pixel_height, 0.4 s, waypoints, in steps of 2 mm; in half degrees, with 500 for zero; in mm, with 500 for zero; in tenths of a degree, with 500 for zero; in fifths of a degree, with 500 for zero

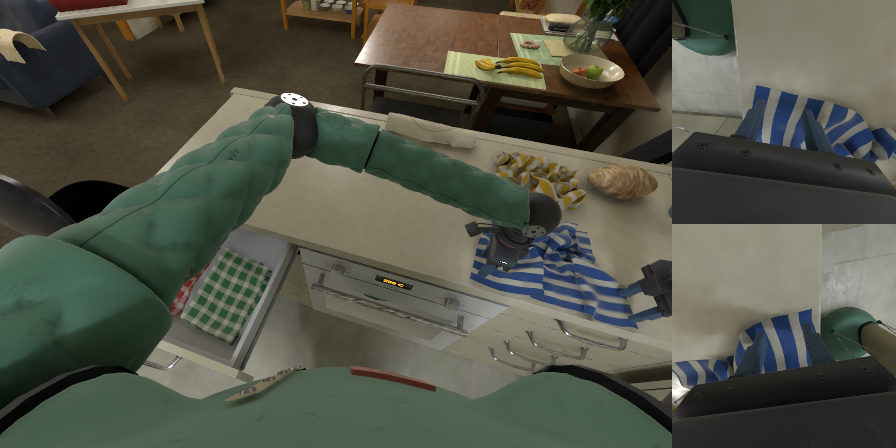R 692 639 211, 0 100 -1, -23 -1 -97, 50. L 383 639 321, 0 100 1, 43 -1 90, 50. Base. Head 0 55. Camera 1580, 0 82 57, 100 0 0

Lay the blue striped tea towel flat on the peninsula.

R626306463500500500500 L482265463500500500500 B500500500
